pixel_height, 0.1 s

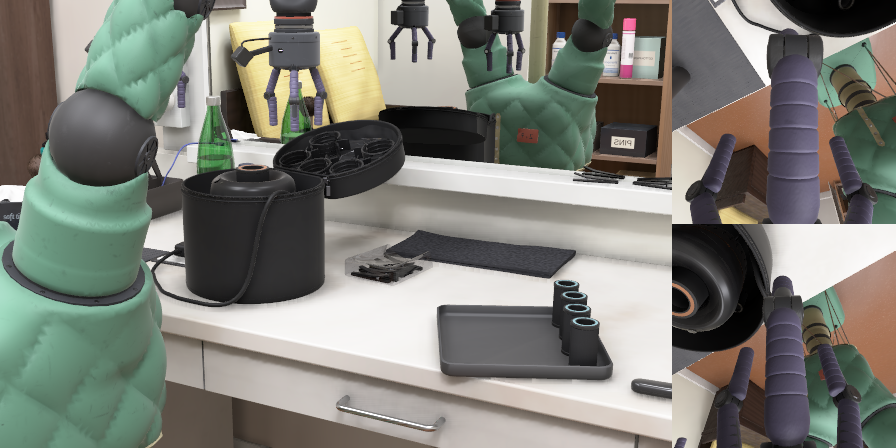R -68 236 1569, 0 100 -1, 87 0 -49, 72. L -326 230 1674, 0 100 0, 87 0 -49, 102. Camera 551, 0 25 97, 100 1 0

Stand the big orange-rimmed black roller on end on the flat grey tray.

R276133288501500500500 L149110321
